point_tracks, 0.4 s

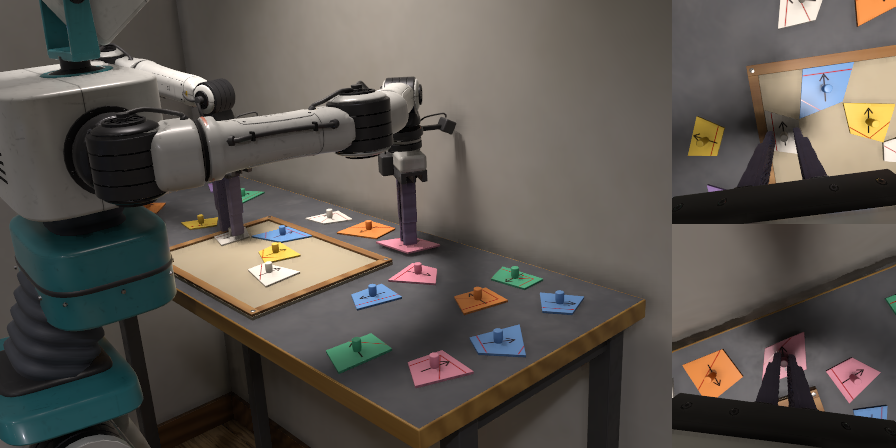R 132 22 1412, 8 94 33, 16 31 -94, 11. L -207 5 1530, 8 94 32, 63 20 -75, 32. Base. Camera 515, -8 -94 -33
0: (404.2, 171.8, 1.372)
1: (405.3, 232.3, 1.426)
2: (409.6, 237.9, 1.397)
10: (222.9, 167.0, 1.491)
11: (237.7, 228.3, 1.511)
12: (223.7, 222.8, 1.550)
base: (0.000, 0.000, 0.000)

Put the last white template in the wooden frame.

0: (386.0, 155.7, 1.354)
1: (388.5, 218.5, 1.403)
2: (391.4, 221.9, 1.384)
10: (234.3, 152.4, 1.493)
11: (249.5, 213.6, 1.513)
12: (234.4, 208.9, 1.551)
